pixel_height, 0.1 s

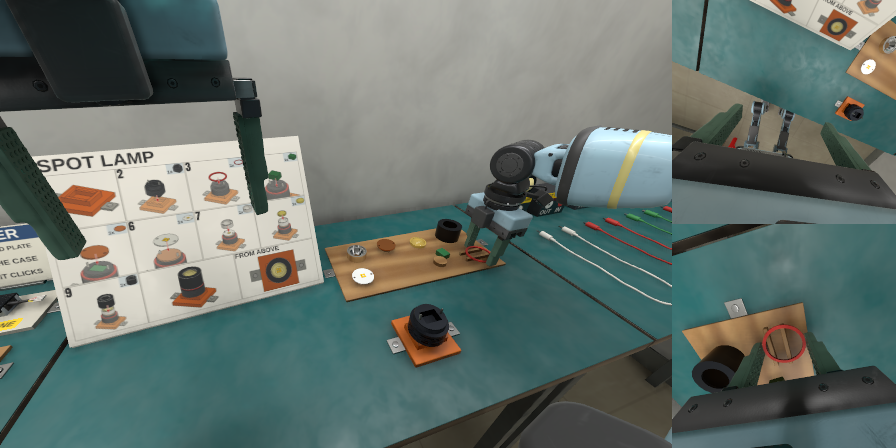R 330 351 447, -1 100 1, 28 1 -96, 57. L -118 89 156, 0 100 0, 88 0 47, 110. Base. Camera 378, 0 53 85, 100 0 0

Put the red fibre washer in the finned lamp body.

R481247035500500500496
